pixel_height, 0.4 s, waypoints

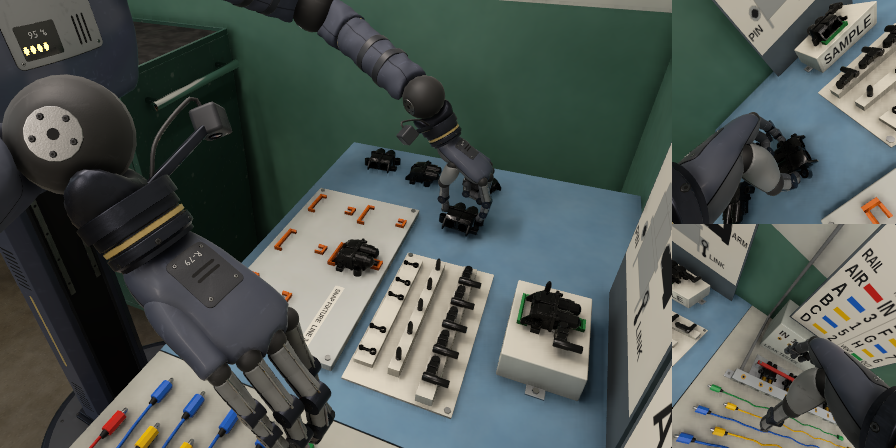R -69 329 245, 0 100 0, 87 0 -50, 96, tips 15 -12 123, 21 106 124, 4 106 125, -13 107 122, -28 104 102. L 227 527 767, 0 100 0, -85 0 53, 33, tips 15 -14 124, 15 -79 125, 6 -44 67, -10 -41 59, -21 -41 53. Base. Camera 552, -1 59 81, 100 2 0

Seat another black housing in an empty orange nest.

R254381223t500500500 L430192075499538500485t501477496i502523496m500500497r500499498l500500498 B500500500
